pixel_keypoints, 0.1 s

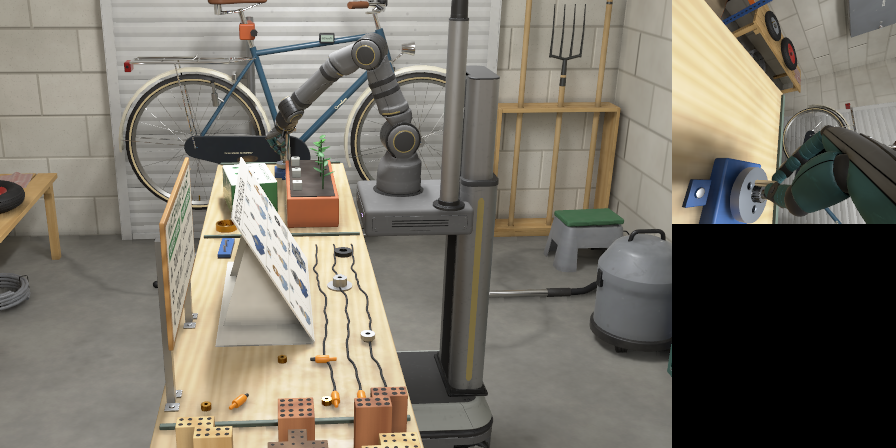R -176 -230 2612, 26 69 67, -79 -24 56, 0, tips 14 32 104, 14 47 105, 6 37 56. Base. Camera 766, 0 -94 -34

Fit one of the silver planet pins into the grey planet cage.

R434352503448396502443394502t501504499i501496499m500500500
